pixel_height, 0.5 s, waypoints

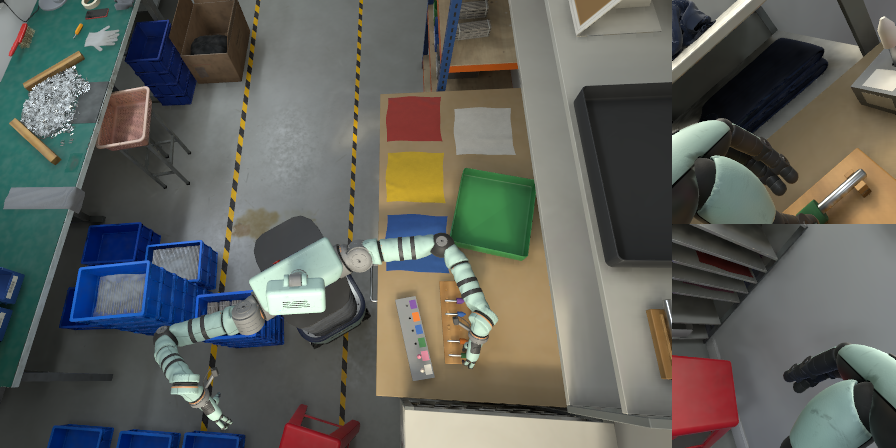R -562 1395 -93, 0 100 0, 48 0 -88, 81, tips 13 -10 103, 18 89 104, 3 90 105. L 265 1543 79, -15 99 -6, 5 7 100, 27, tips 13 -20 105, 17 -59 106, 3 -59 105. Base. Camera 1592, -12 92 37, 99 13 0

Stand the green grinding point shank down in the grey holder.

R223408197500500500500 L464355035503497503501t500500500i500500500m500500500
